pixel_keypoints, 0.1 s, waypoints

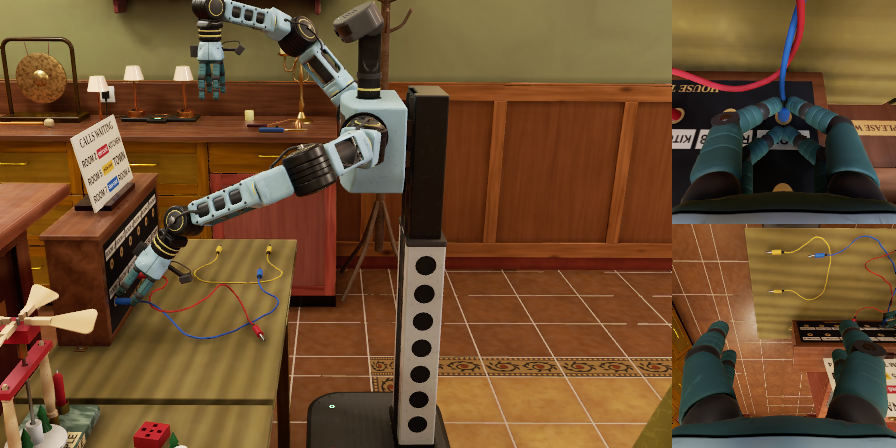R -334 -358 1893, -1 95 32, 2 32 -95, 112, tips 19 -66 131, 19 66 131, -19 66 131, -19 -66 131. L -464 158 1561, -62 74 25, 1 32 -95, 2, tips 19 9 129, 19 -9 129, -19 -6 129, -19 5 129. Base. Camera 749, 1 -95 -32

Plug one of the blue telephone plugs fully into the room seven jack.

R372235500378298500371308500 L323546500292609498295601502t500501500i500498500m500499500r500501500 B500500500
